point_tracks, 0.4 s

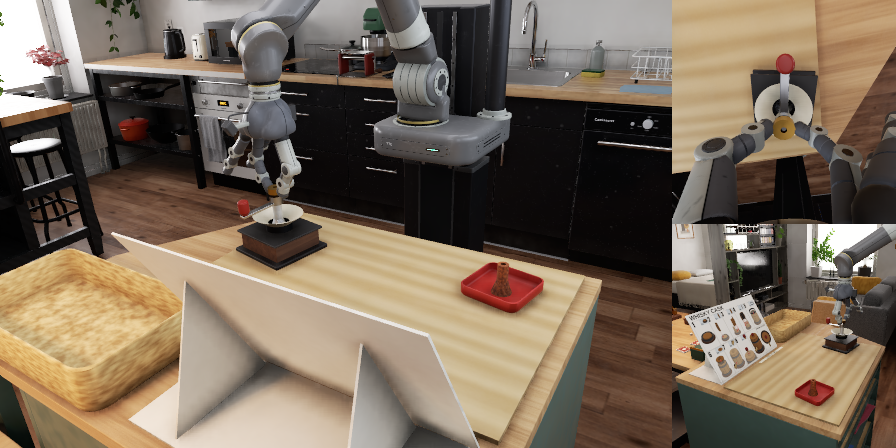R -124 -80 1119, 5 91 41, -68 -27 68, 24, tips 0 -25 175, 30 126 156, 0 22 177, -30 125 156. Base. Camera 534, -6 -91 -41
0: (267.7, 125.5, 1.069)
1: (280.4, 186.2, 1.104)
2: (267.3, 181.3, 1.134)
3: (0.000, -0.025, 0.175)
4: (0.030, 0.126, 0.156)
5: (0.000, 0.022, 0.177)
6: (-0.030, 0.125, 0.156)
base: (0.000, 0.000, 0.000)

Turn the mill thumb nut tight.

0: (267.5, 124.7, 1.068)
1: (272.3, 185.5, 1.105)
2: (274.9, 180.3, 1.131)
3: (0.000, -0.008, 0.168)
4: (0.030, 0.126, 0.155)
5: (0.000, -0.005, 0.165)
